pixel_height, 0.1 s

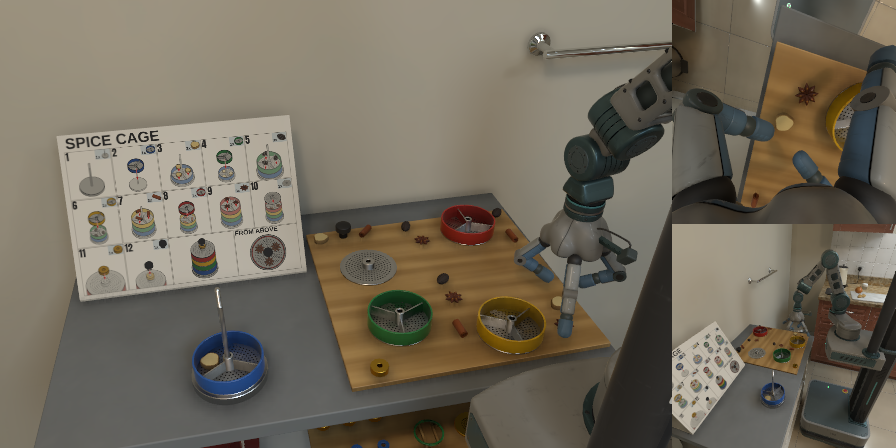R 387 697 819, 0 100 0, -96 0 29, 37, tips 0 -28 127, 124 0 139, 0 28 128, -124 0 138. Base. Camera 744, -1 56 83, 100 1 0

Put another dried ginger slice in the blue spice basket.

R560297028500505500499t500500500i499500501m500500500r500500500
